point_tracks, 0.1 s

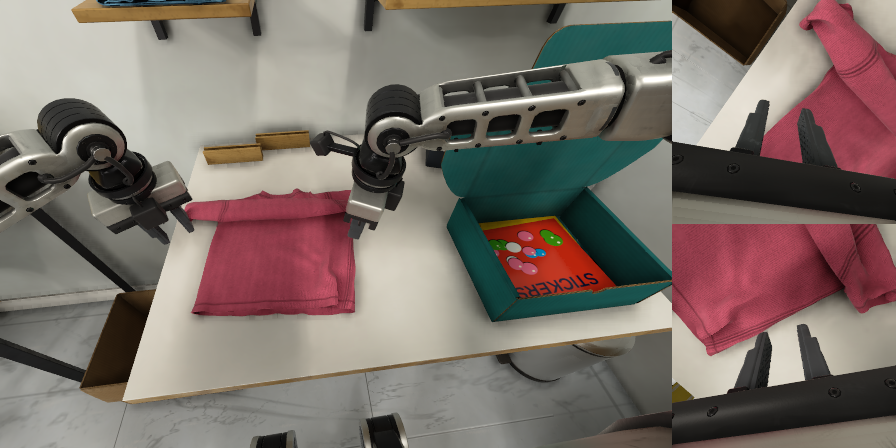R 37 -1 494, -13 54 83, 26 -79 55, 29. L -276 11 492, 0 52 85, 84 -46 28, 32. Base. Head -8 50. Camera 1247, 0 -64 -77
0: (373.2, 175.0, 0.394)
1: (353.2, 233.8, 0.481)
2: (359.4, 211.5, 0.508)
10: (131.9, 185.3, 0.390)
11: (189.0, 222.4, 0.500)
12: (158.7, 236.7, 0.485)
base: (0.000, 0.000, 0.000)
head: (-0.139, 0.874)

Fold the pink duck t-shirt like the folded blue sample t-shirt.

0: (368.2, 177.6, 0.389)
1: (352.7, 239.2, 0.472)
2: (355.5, 215.9, 0.501)
10: (133.7, 187.0, 0.387)
11: (190.0, 225.8, 0.495)
12: (159.5, 240.9, 0.479)
